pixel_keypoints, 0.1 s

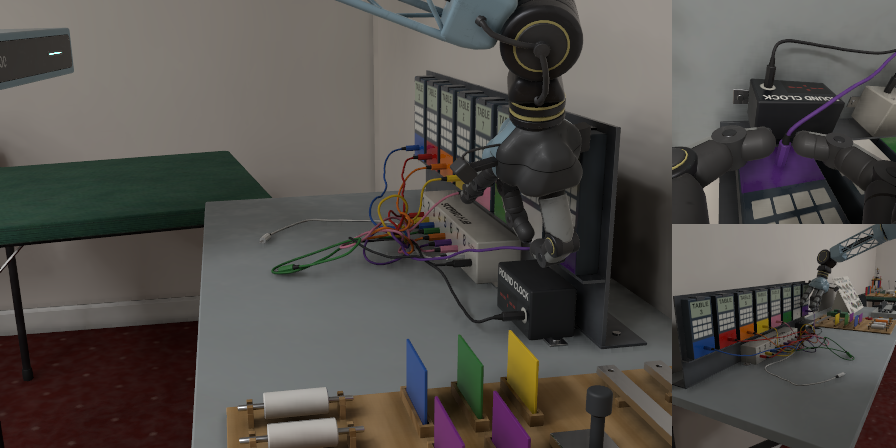R 241 26 966, 12 81 57, -28 -53 80, 14, tips 0 -19 158, 30 122 159, 0 18 159, -30 121 159. Base. Camera 411, -3 -96 -27

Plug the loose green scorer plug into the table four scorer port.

R694397499699535497685509501t500499499i500502498m500501500r500503497
